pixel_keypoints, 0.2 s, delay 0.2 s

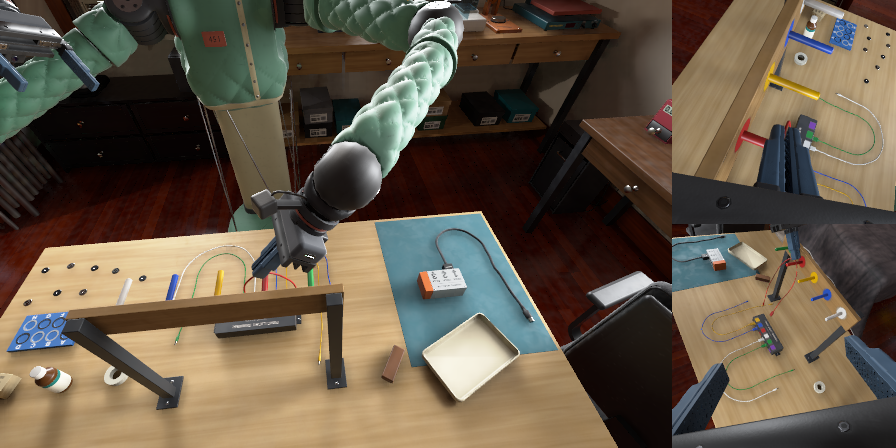R -471 -240 538, 63 76 16, -24 38 -89, 110. L -119 70 504, -64 63 43, -27 -72 64, 2. Camera 1533, -1 -67 -74

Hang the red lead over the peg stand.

R167195501258287501179284501 L471507509426567511428588505
